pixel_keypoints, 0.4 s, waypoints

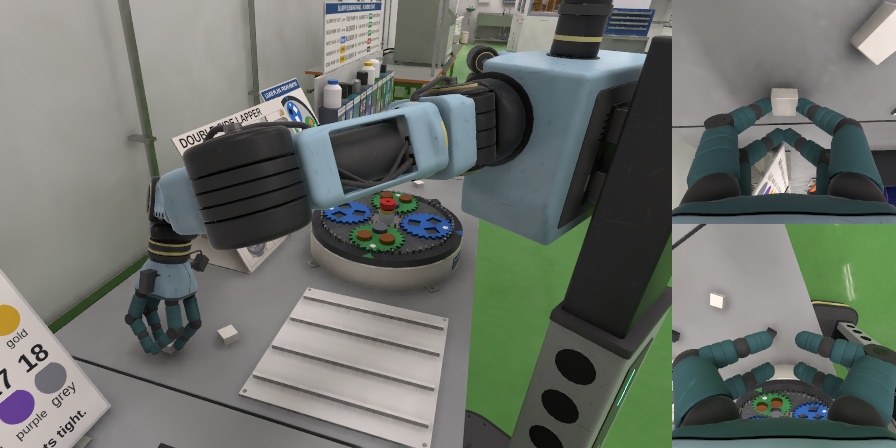R 347 -200 1142, -3 88 47, 73 34 -59, 19, tips 19 -17 109, 19 18 109, -19 17 109, -19 -17 109. L -268 182 661, -15 98 16, 93 19 -31, 20, tips 19 18 130, 19 -18 131, -19 -6 127, -19 5 127. Base. Camera 503, 3 -88 -47

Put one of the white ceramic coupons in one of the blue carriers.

R637318500621383502637390498t500500500i500500500m500500500r500500500 L370507537364618542353610541t500482493i500526488m500512494r500488494 B500500500
